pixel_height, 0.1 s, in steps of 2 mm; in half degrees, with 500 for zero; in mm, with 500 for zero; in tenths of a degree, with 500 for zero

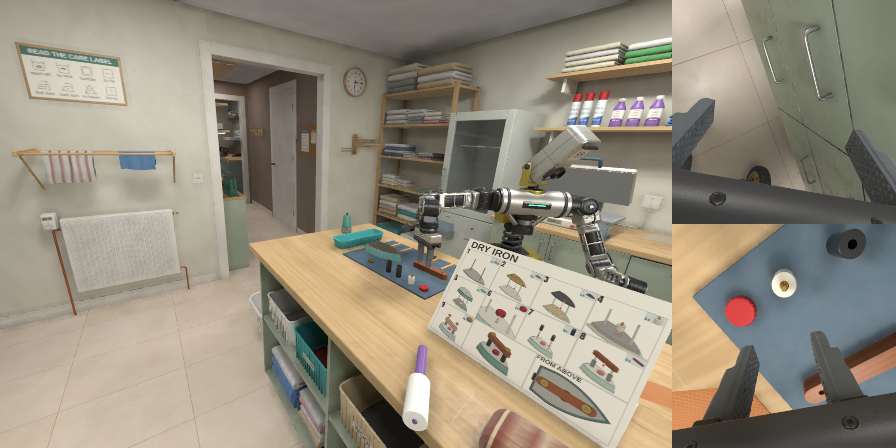R 354 436 988, 1 100 0, -27 0 96, 44. L 1060 678 891, -35 91 -23, -93 -36 -2, 110. Base. Camera 1440, 1 29 96, 100 -4 0

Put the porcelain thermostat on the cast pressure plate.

R414265491500500501500 L609336381 B500500500
